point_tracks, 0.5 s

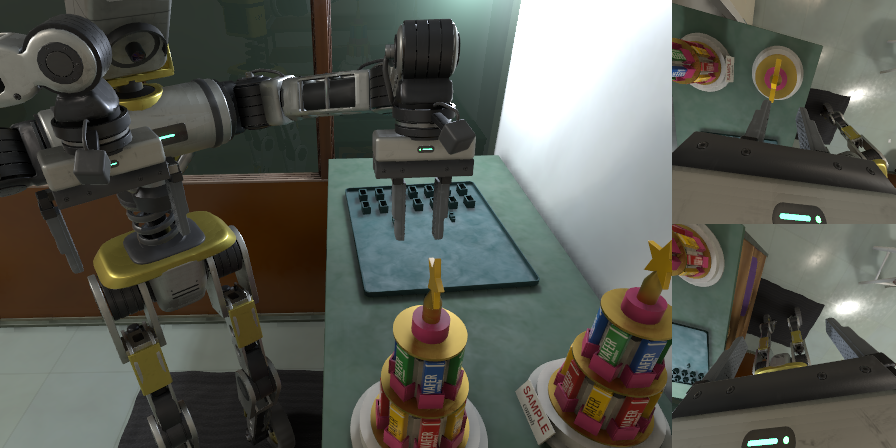R -237 20 536, 2 83 55, -82 33 -47, 110. L 103 6 578, 3 92 39, -100 3 1, 36. Base. Camera 1525, -2 -84 -55
0: (98.6, 143.6, 0.470)
1: (184.6, 221.4, 0.566)
2: (69.1, 260.6, 0.506)
10: (421.6, 131.7, 0.531)
11: (395.1, 228.2, 0.578)
12: (440.2, 226.9, 0.577)
base: (0.000, 0.000, 0.000)

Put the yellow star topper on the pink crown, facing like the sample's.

0: (99.0, 143.2, 0.470)
1: (184.9, 221.1, 0.567)
2: (69.4, 260.2, 0.506)
10: (371.4, 106.9, 0.602)
11: (351.1, 194.5, 0.650)
12: (391.2, 193.5, 0.649)
